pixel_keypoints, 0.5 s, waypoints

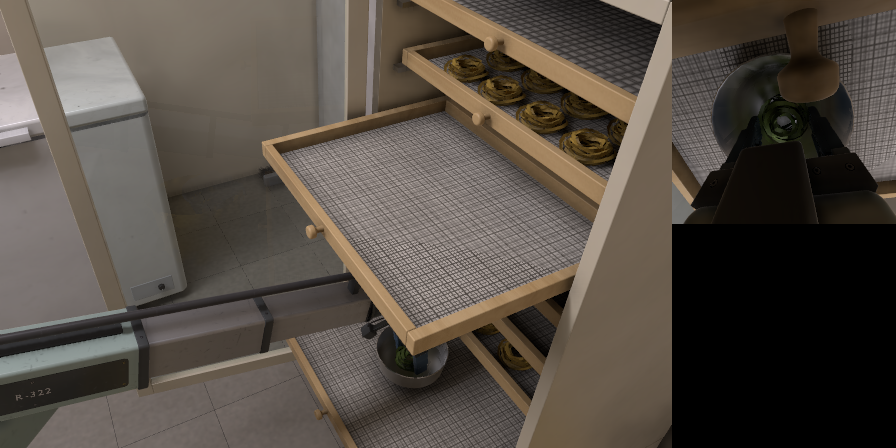R 167 292 1323, 13 73 67, 45 56 -70, 66. Camera 1111, 0 -78 -63

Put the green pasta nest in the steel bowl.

R570653511563684508583721512
